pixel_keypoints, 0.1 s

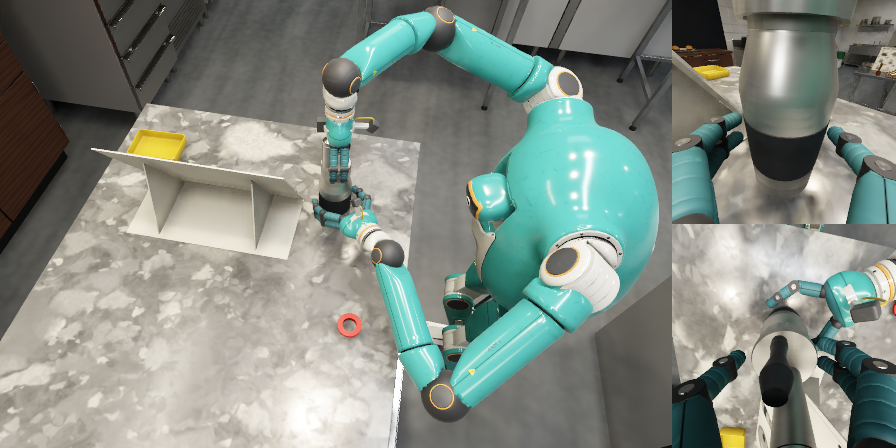R 2 -140 1052, -3 57 82, 4 82 -57, 79, tips 0 -52 146, 12 45 146, -12 45 146. L 0 -63 1148, -47 -56 68, 88 -38 30, 94, tips 0 57 146, 12 -54 147, -12 -54 147. Base. Camera 1912, 2 -57 -82

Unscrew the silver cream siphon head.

R502350502499387500501431504t500504500i500495500m500495500 L523501502518450501480474503t500498500i500505500m500505500 B500500500
